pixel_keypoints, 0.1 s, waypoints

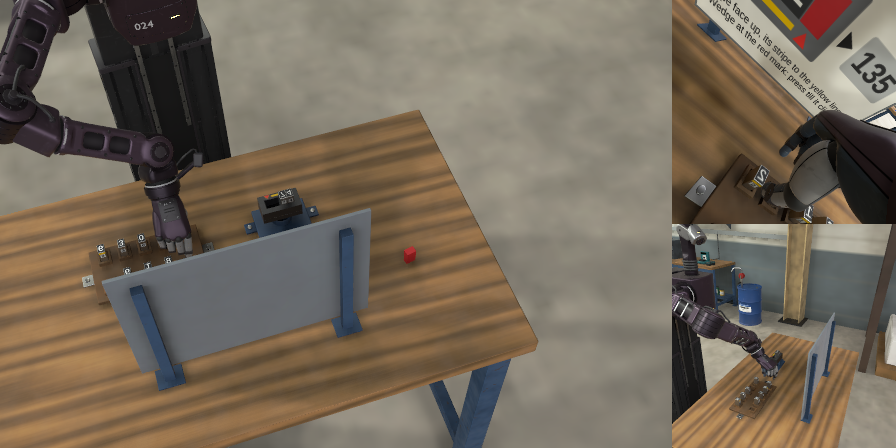R -287 41 1663, 1 58 82, 30 78 -55, 21, tips 13 16 104, 13 62 105, 5 37 62, -8 34 55, -18 33 50. Base. Camera 1461, -1 -58 -82

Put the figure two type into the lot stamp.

R341483509350527507353548509t500502500i500499500m500501500r500501500l500500500 B500500500
